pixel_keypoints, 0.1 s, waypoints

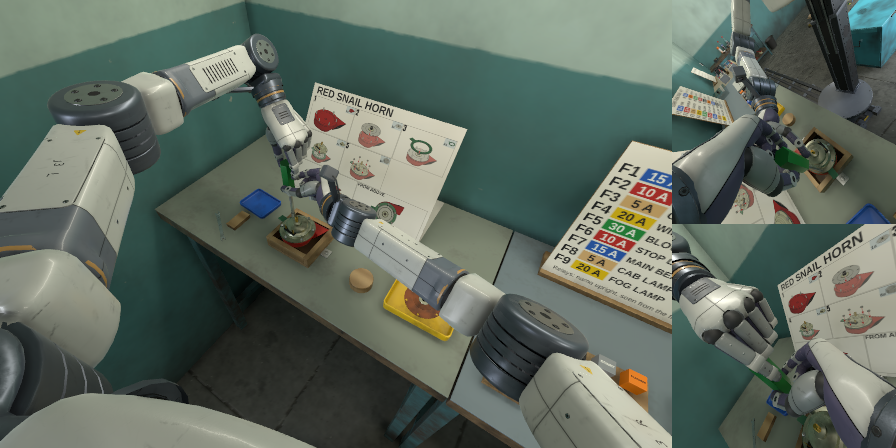R -105 -95 733, -89 -5 46, 37 -69 62, 13, tips 15 26 124, 15 65 126, 7 43 74, -10 41 66, -22 39 60. L -106 -123 702, 0 67 74, -62 -59 53, 23, tips 15 -20 125, 15 -71 126, 7 -44 64, -10 -42 57, -22 -42 52. Base. Head 24 48. Camera 646, 0 -67 -74

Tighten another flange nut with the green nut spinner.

R499437501453442506456435496t500504499i500495498m500500500r500500500l500500500 L445343500445408503458424498t500500500i500497499m500500506r500502506l500501504 B500500500 E499500
